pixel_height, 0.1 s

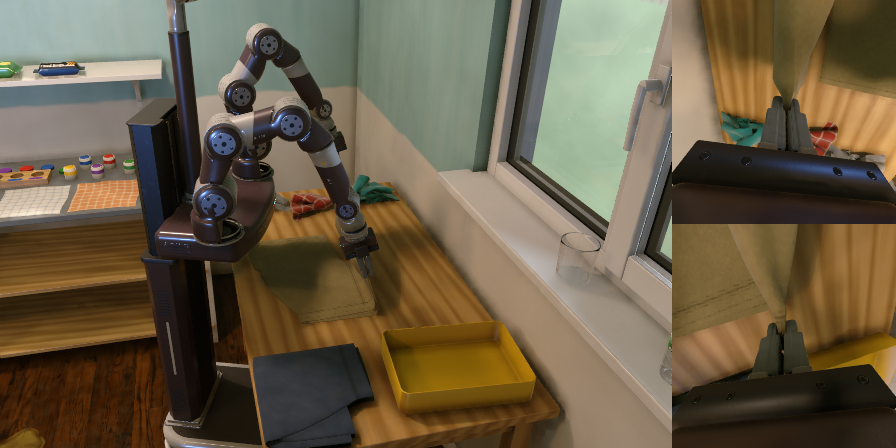R 97 927 1394, 27 96 5, 95 -28 17, 9. L 15 811 1816, 27 96 5, -95 28 -17, 6. Base. Camera 1074, 1 49 87, 100 -1 0

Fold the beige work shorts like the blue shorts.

R366270148500500500496 L337169264500500500501 B500500500
